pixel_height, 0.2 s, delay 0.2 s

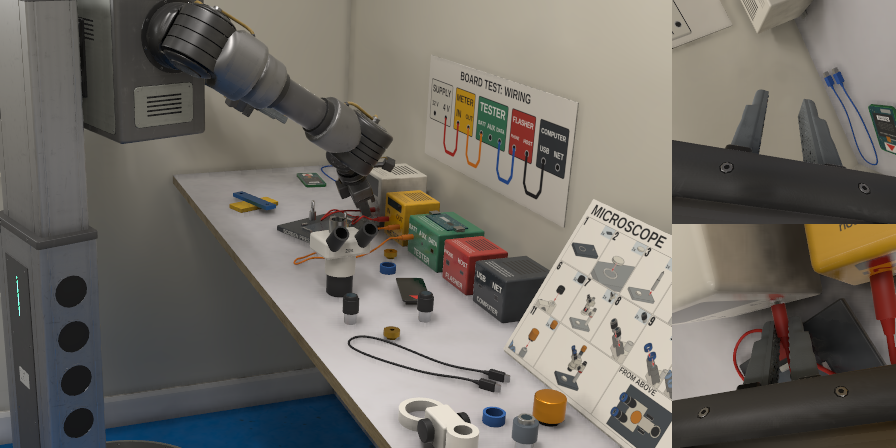R 91 672 2169, 25 83 50, 33 42 -85, 11. L -108 482 2343, 87 49 2, -44 74 51, 29. Base. Camera 716, 1 31 95, 100 -3 0

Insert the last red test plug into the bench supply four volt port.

R367209044501501499490 L286113233500500500500 B500500500
